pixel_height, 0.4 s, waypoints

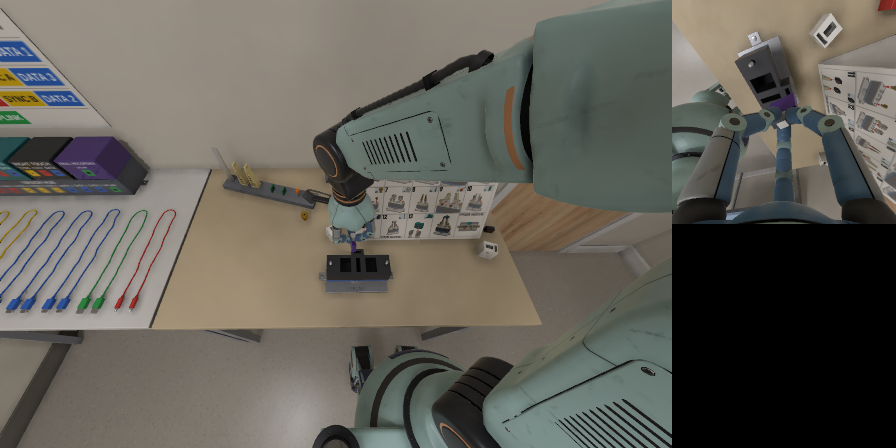R 39 470 263, 10 100 -1, 75 -7 65, 7, tips 0 -12 146, 8 5 146, -11 6 146. Base. Head 0 58. Camera 666, 0 85 53, 100 0 0

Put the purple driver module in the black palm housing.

R359253159499522497493t500511495i488494493m512490492
